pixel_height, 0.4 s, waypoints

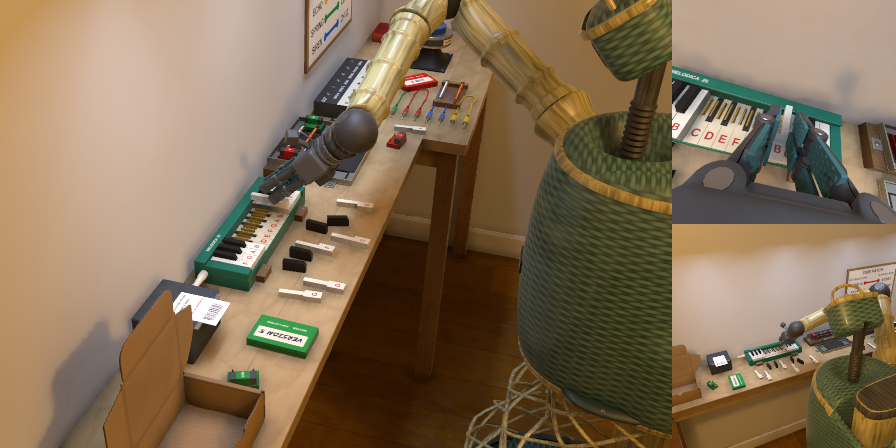R -101 877 1487, -69 69 21, 29 0 96, 18. Camera 973, 2 54 84, 100 -3 0

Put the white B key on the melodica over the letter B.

R274190090501501499490
